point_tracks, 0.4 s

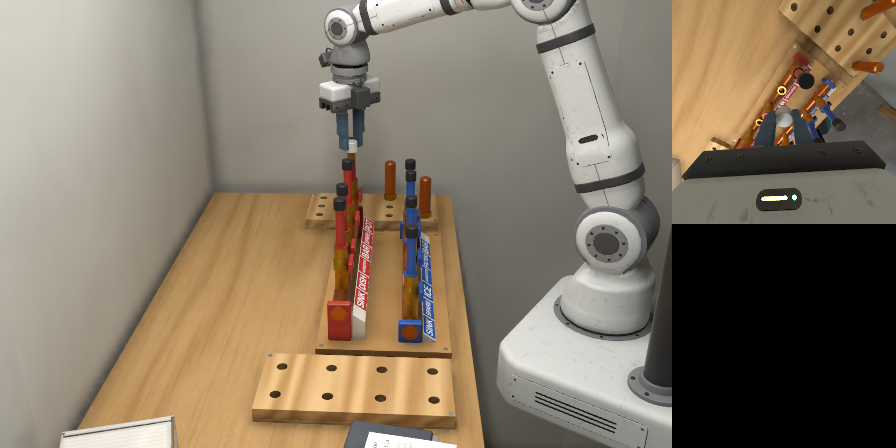R 29 -160 1448, 3 90 44, 82 -27 51, 23. Base. Camera 749, -2 -90 -43
0: (348.7, 79.8, 1.396)
1: (341.0, 142.9, 1.438)
2: (358.7, 138.1, 1.459)
base: (0.000, 0.000, 0.000)

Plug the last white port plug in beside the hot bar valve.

0: (347.9, 126.3, 1.432)
1: (341.8, 186.1, 1.475)
2: (356.0, 181.8, 1.493)
